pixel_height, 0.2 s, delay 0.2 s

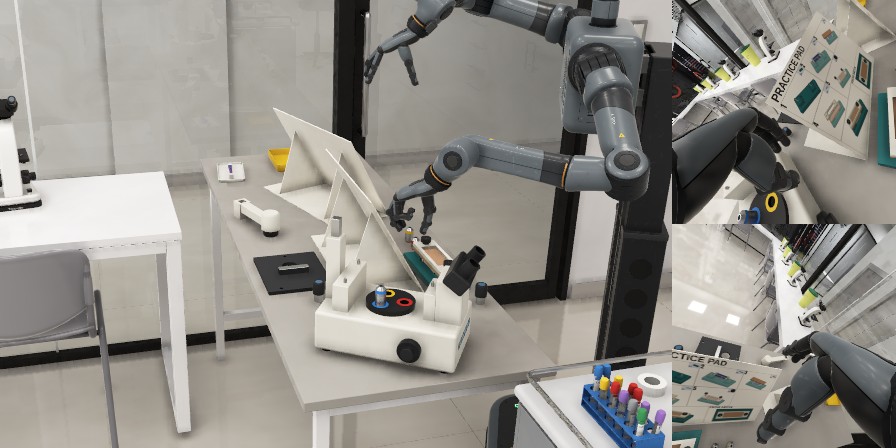R 153 567 2287, 0 100 0, -98 0 19, 96, tips 17 -13 122, 29 106 123, 6 107 125, -18 107 121. L 192 825 1937, 0 100 1, 89 1 -45, 38, tips 17 -20 124, 26 -74 125, 6 -74 125, -13 -40 67. Base. Camera 1059, 1 39 92, 100 -2 0

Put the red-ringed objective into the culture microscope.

R391078493500500500500t500500500 L421213224501492500501t500500500i500500501m500500499r500500500 B500500500
